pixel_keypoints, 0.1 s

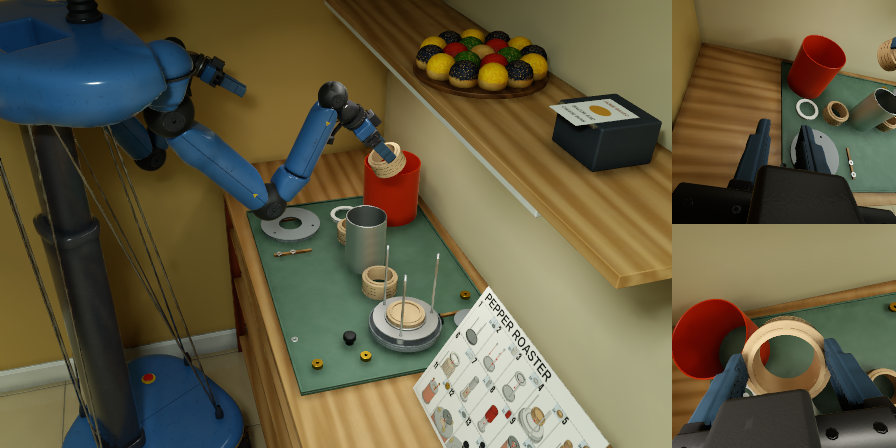R 128 -200 1819, 61 52 60, 28 57 -77, 78. L -283 -399 2026, 83 44 34, 14 43 -89, 28. Base. Camera 1156, 1 -84 -55

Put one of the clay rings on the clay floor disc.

R520346499541375498552399501 L369268500 B498506465
